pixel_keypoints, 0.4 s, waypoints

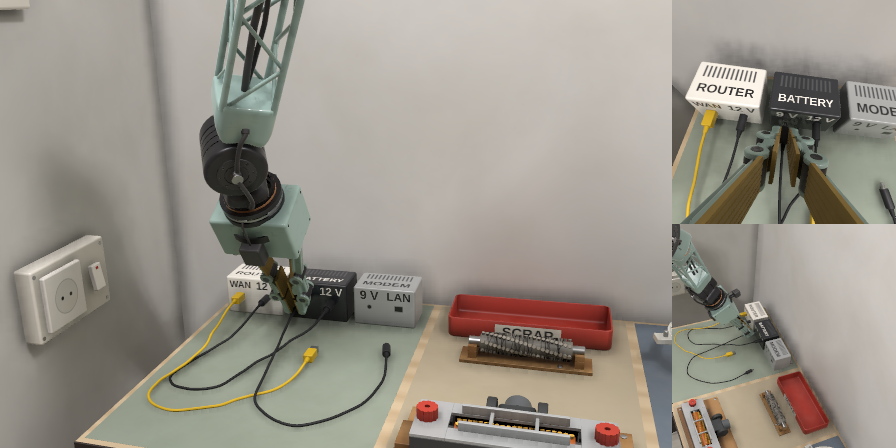R -69 124 1206, 20 64 74, 95 5 -30, 11. Camera 525, -4 -96 -29

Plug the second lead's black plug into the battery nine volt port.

R442541509454605507466607510
